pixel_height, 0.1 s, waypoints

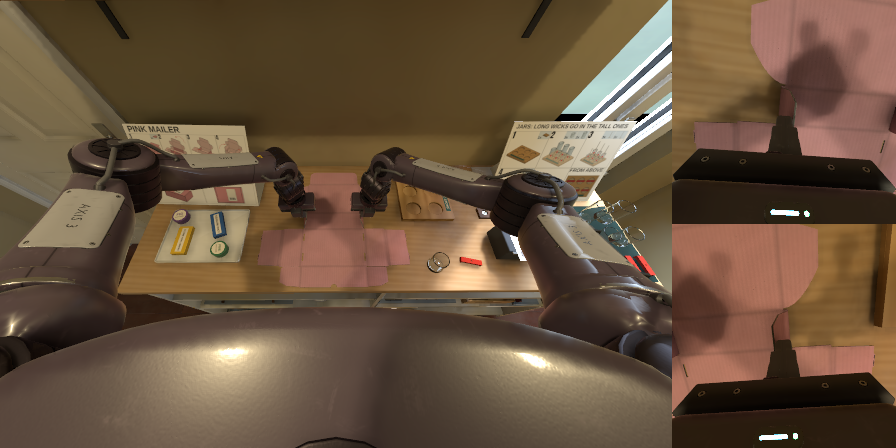R 100 685 430, -4 98 17, 100 4 0, 0. L -120 685 429, 4 98 17, 100 -5 1, 0. Base. Head 0 60. Camera 761, 0 87 49, 100 0 0

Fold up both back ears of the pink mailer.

R354217049500500515500 L311217048500500485501 B500501500 E501500
